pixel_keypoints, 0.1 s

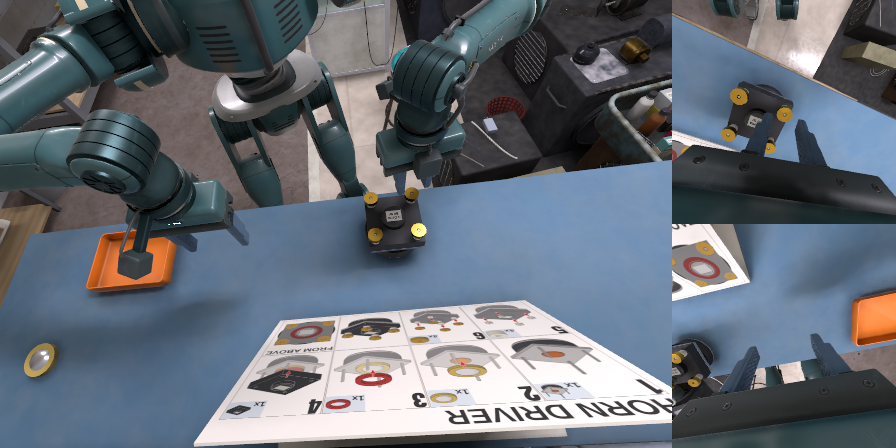R -180 24 490, 12 43 89, -99 12 7, 72. L 128 -69 541, 13 44 89, 96 -27 -1, 33. Base. Camera 587, -13 -44 -89

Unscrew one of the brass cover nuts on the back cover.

R335463500 L582376540590440532560452531 B500500500
